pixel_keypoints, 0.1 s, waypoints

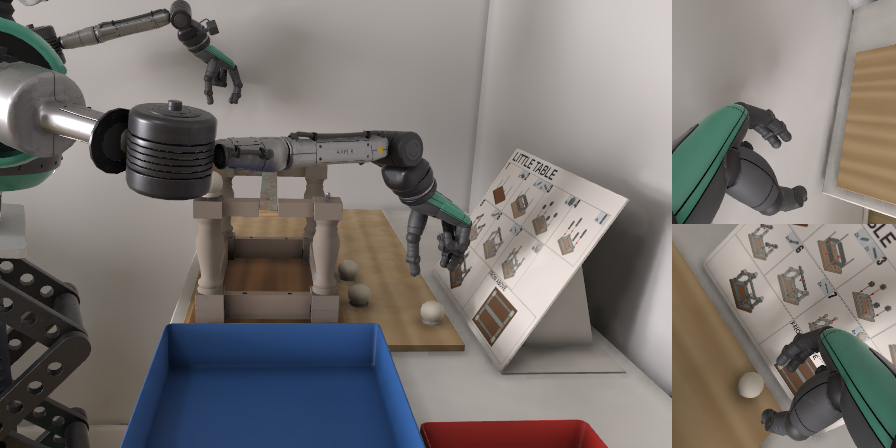R 154 64 1041, -4 96 28, 84 -11 53, 53, tips 15 13 124, 24 81 126, 7 81 125, -10 40 66, -21 39 60. L -286 -315 1639, -4 96 27, -71 16 -69, 53, tips 15 -12 125, 24 -80 126, 6 -81 126, -10 -40 66, -22 -39 60. Base. Camera 459, 4 -96 -27

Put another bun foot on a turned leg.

R602475521579588518614574523t500499500i500500500m500500500r500500500l500500499 L386238500374312500398311500t500500500i500500500m500500500r500500501l501500500 B500500500
